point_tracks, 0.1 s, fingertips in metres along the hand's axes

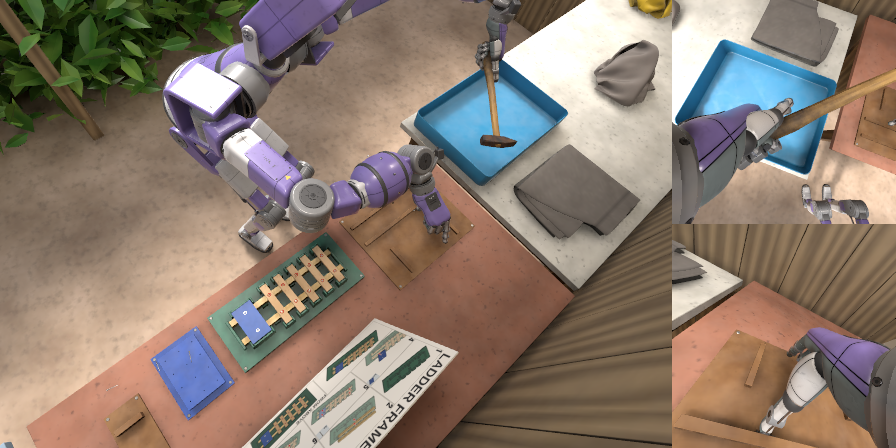R 267 0 1070, 5 43 90, 51 76 -39, 71, tips 15 -12 123, 15 105 124, 6 44 75, -10 40 66. L 376 -439 1093, -72 51 47, -69 -43 -58, 0, tips 64 -97 79, 22 -38 63, 6 -41 52, -12 -41 47. Base. Camera 1770, 8 -42 -90
0: (439.5, 202.3, 0.961)
1: (421.4, 210.4, 1.088)
2: (441.4, 235.6, 1.052)
3 thumb: (0.015, -0.012, 0.123)
4 index: (0.015, 0.105, 0.124)
5 middle: (0.006, 0.044, 0.075)
6 ring: (-0.010, 0.040, 0.066)
10: (506.7, 36.8, 1.036)
11: (465.7, 65.9, 1.087)
12: (469.2, 70.5, 1.099)
13 thumb: (0.064, -0.097, 0.079)
14 index: (0.022, -0.038, 0.063)
15 middle: (0.006, -0.041, 0.052)
16 ring: (-0.012, -0.041, 0.047)
base: (0.000, 0.000, 0.000)

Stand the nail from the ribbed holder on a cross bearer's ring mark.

0: (439.0, 202.5, 0.962)
1: (420.8, 210.5, 1.089)
2: (441.1, 235.9, 1.053)
3 thumb: (0.015, -0.013, 0.123)
4 index: (0.016, 0.105, 0.124)
5 middle: (0.006, 0.044, 0.074)
10: (506.7, 36.1, 1.036)
11: (465.9, 65.5, 1.086)
12: (469.4, 70.2, 1.097)
13 thumb: (0.064, -0.095, 0.080)
14 index: (0.022, -0.039, 0.058)
15 middle: (0.005, -0.045, 0.052)
16 ring: (-0.012, -0.042, 0.046)
